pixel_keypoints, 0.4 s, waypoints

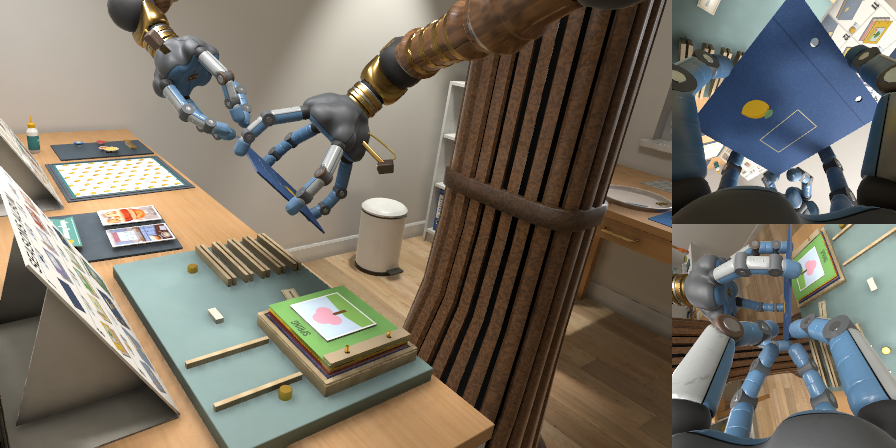R -183 -177 916, 66 75 -9, -47 50 73, 25, tips 0 -22 179, 22 0 179, 0 22 179, -22 0 179. L -94 -72 882, -72 69 8, 32 43 -84, 181, tips 0 99 179, 87 0 179, 0 -101 179, -86 0 179. Base. Camera 531, 10 -92 -38

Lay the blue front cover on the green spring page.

R342296487394366524379386506t500500500i500500500m500500500r500500500 L505432449504573489454496463t500494501i491500501m500507502r508500501 B500500500
